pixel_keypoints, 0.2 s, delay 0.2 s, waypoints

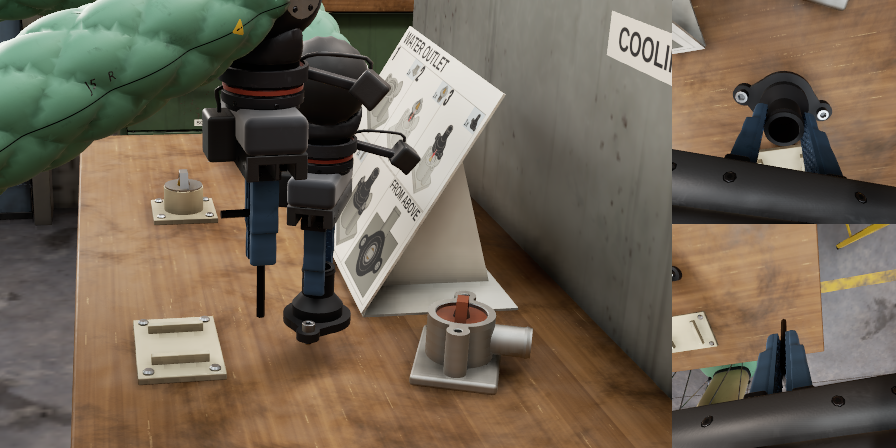R -61 18 894, -3 94 34, 27 34 -90, 6. L -18 54 1162, -3 94 34, -19 33 -93, 34. Base. Camera 543, 4 -94 -34

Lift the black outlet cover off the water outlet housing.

R425316500421525497427539503 L482460510476625524481614497 B500500500
